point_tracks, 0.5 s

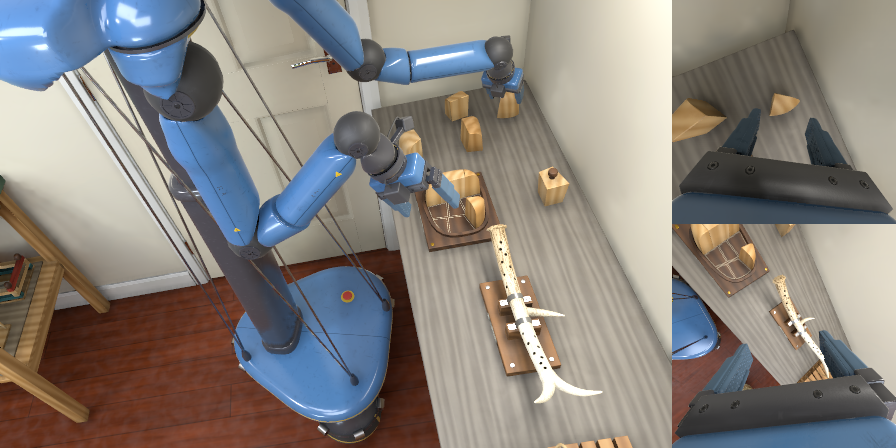R 172 -38 1028, 62 47 63, 75 -15 -64, 94. L 468 -355 1524, 38 24 90, 86 28 -43, 64. Base. Camera 1130, -17 -62 -77
0: (391.6, 168.2, 0.953)
1: (402.2, 207.6, 1.065)
2: (455.1, 197.2, 0.992)
10: (500.5, 73.1, 1.416)
11: (520.5, 96.8, 1.505)
12: (490.3, 91.5, 1.542)
base: (0.000, 0.000, 0.000)

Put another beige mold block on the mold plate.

0: (391.8, 168.2, 0.953)
1: (402.3, 207.5, 1.065)
2: (455.3, 197.2, 0.992)
10: (503.9, 84.3, 1.471)
11: (522.7, 106.4, 1.561)
12: (494.1, 101.3, 1.596)
